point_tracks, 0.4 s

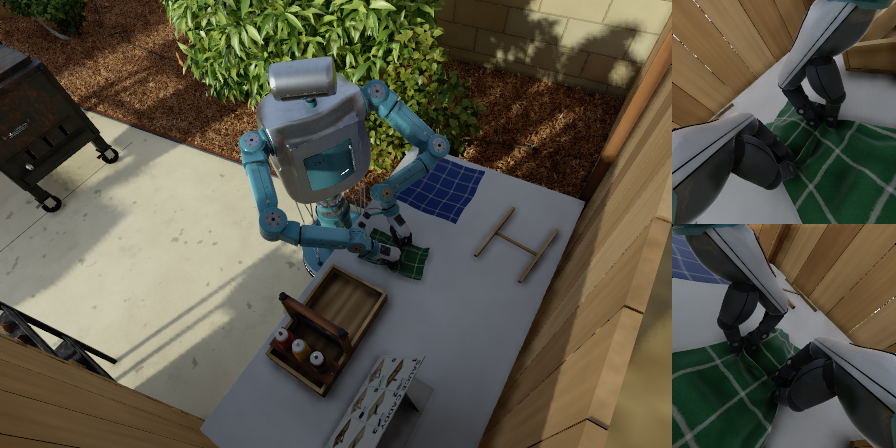R 205 139 1491, 18 46 87, 97 8 -24, 0, tips 13 37 125, 25 50 125, 2 53 124. L 242 76 1530, 6 65 75, -72 -50 49, 0, tips 14 -38 123, 21 -50 125, 4 -51 122. Base. Camera 1330, -15 -57 -81
0: (388.2, 247.3, 1.386)
1: (387.5, 260.2, 1.493)
2: (392.9, 260.8, 1.488)
3: (0.013, 0.037, 0.125)
4: (0.025, 0.050, 0.125)
5: (0.002, 0.053, 0.124)
10: (400.3, 222.4, 1.439)
11: (396.3, 241.6, 1.535)
12: (400.5, 244.3, 1.525)
13: (0.014, -0.038, 0.123)
14: (0.021, -0.050, 0.125)
15: (0.004, -0.051, 0.122)
base: (0.000, 0.000, 0.000)

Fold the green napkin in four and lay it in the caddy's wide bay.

0: (388.1, 244.1, 1.370)
1: (387.1, 257.4, 1.477)
2: (392.6, 258.0, 1.473)
3: (0.020, 0.071, 0.108)
4: (0.018, 0.033, 0.117)
5: (0.005, 0.040, 0.117)
10: (400.4, 219.5, 1.422)
11: (396.4, 238.9, 1.518)
12: (400.6, 241.7, 1.508)
13: (0.019, -0.068, 0.109)
14: (0.018, -0.026, 0.113)
15: (0.004, -0.046, 0.120)
